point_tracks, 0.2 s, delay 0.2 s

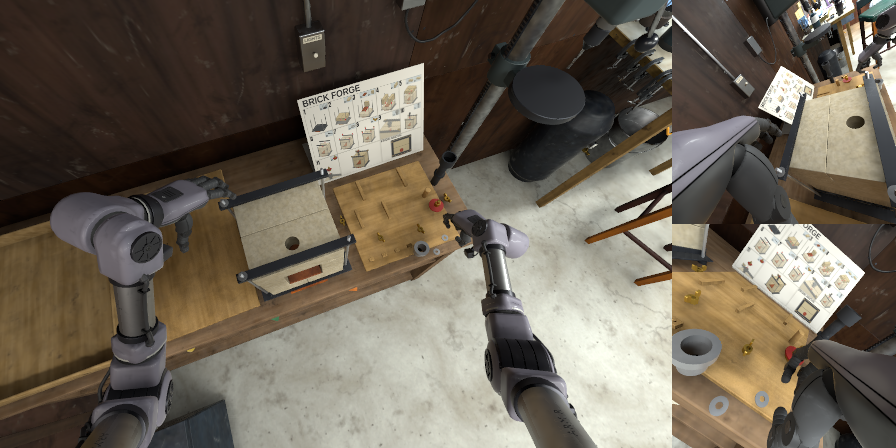R 379 29 946, 0 37 93, -35 -87 34, 18, tips 16 23 108, 23 70 110, 5 43 74, -11 40 66, -27 38 59. L -271 -7 619, 0 36 93, -50 81 -32, 96, tips 15 25 117, 27 -118 116, 5 -119 117, -17 -119 114, -42 -113 95. Base. Head 0 68. Camera 934, 0 -37 -93
0: (467.5, 217.7, 0.834)
1: (454.8, 237.2, 0.939)
2: (449.1, 226.8, 0.952)
3: (0.016, 0.023, 0.108)
4: (0.023, 0.070, 0.110)
5: (0.005, 0.043, 0.074)
6: (-0.011, 0.040, 0.066)
7: (-0.027, 0.038, 0.059)
10: (179.2, 193.5, 0.507)
11: (189.1, 242.1, 0.600)
12: (224.1, 198.2, 0.637)
13: (0.015, 0.025, 0.117)
14: (0.027, -0.118, 0.116)
15: (0.005, -0.119, 0.117)
16: (-0.017, -0.119, 0.114)
17: (-0.042, -0.113, 0.095)
base: (0.000, 0.000, 0.000)
head: (-0.001, 1.195)

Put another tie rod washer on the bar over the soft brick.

0: (465.5, 218.5, 0.838)
1: (453.1, 237.8, 0.943)
2: (447.4, 227.4, 0.956)
3: (0.016, 0.023, 0.109)
5: (0.005, 0.044, 0.074)
7: (-0.027, 0.037, 0.059)
10: (179.3, 193.7, 0.507)
11: (189.1, 242.2, 0.600)
12: (224.2, 198.3, 0.637)
14: (0.028, -0.119, 0.116)
15: (0.005, -0.120, 0.118)
17: (-0.042, -0.114, 0.094)
